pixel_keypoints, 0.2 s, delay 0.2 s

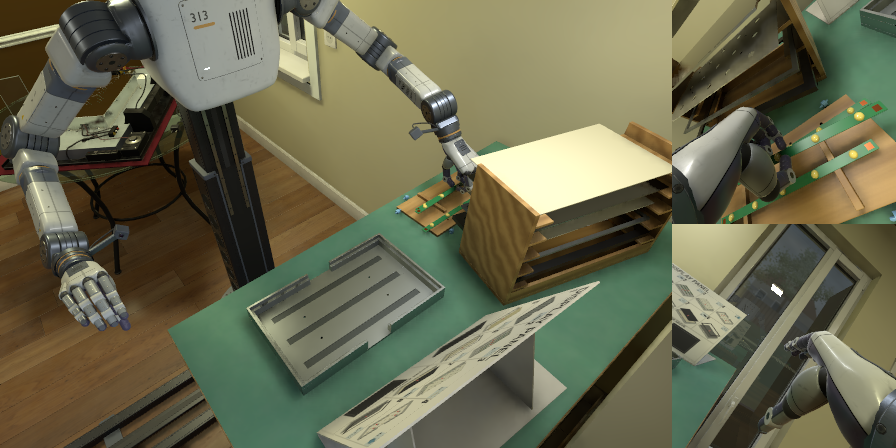R -367 165 721, 59 81 -7, 35 -34 -87, 96, tips 15 -12 123, 21 106 124, 4 106 125, -13 107 122, -28 104 102. L 322 -92 1127, 5 73 68, -62 -51 60, 2, tips 17 -33 107, 19 -57 108, 6 -45 65, -10 -42 57, -22 -41 52. Base. Camera 763, -5 -74 -68

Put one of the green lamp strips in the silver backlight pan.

R249557500t500500500r500500500l500500500 L605408454597464456601467460t501494497i501504498m500500499r500500499l500500499 B500500500
